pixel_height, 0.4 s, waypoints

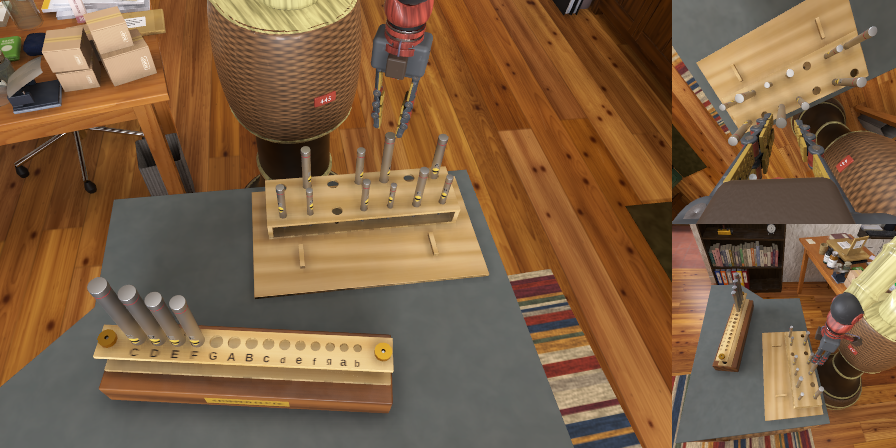R 117 626 701, -1 100 -1, -96 -1 28, 33. Camera 860, 2 81 59, 100 -2 0

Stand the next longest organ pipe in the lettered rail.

R392121219501497499500
